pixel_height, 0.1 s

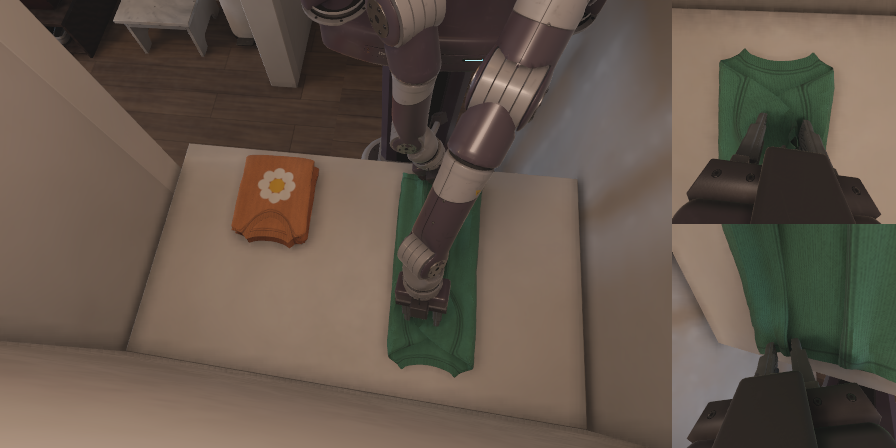R 195 884 415, 55 83 -8, -82 55 12, 22. L 96 872 111, 7 95 -31, -96 15 23, 48. Base. Camera 916, -9 94 34, 100 9 0

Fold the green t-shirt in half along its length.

R452180032501500510500 L423313041507502504500 B500500500
